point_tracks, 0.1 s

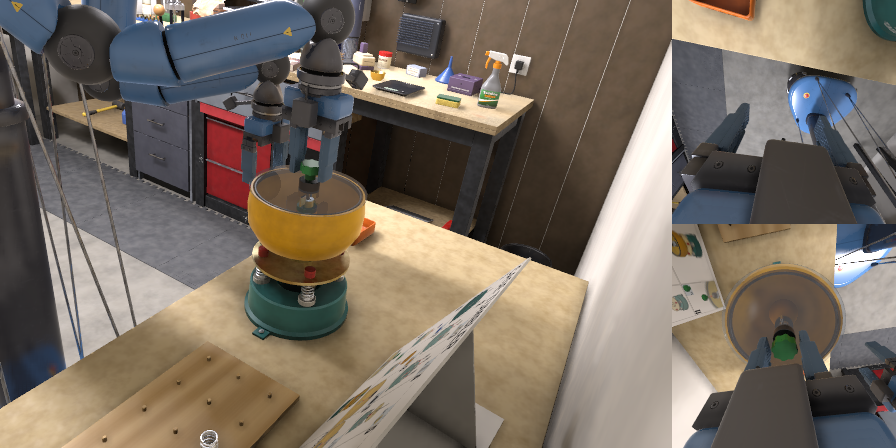R -39 -88 798, -13 87 47, -86 -33 39, 42. L -154 -114 1095, -12 88 47, -51 35 -79, 94. Camera 572, 12 -88 -47
0: (318.4, 91.2, 0.742)
1: (326.8, 172.9, 0.786)
2: (293.7, 161.4, 0.811)
10: (266.9, 116.1, 1.039)
11: (246.4, 177.5, 1.050)
12: (279.3, 163.4, 1.139)

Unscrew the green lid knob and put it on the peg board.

0: (318.4, 91.5, 0.742)
1: (314.8, 169.8, 0.792)
2: (305.6, 164.8, 0.805)
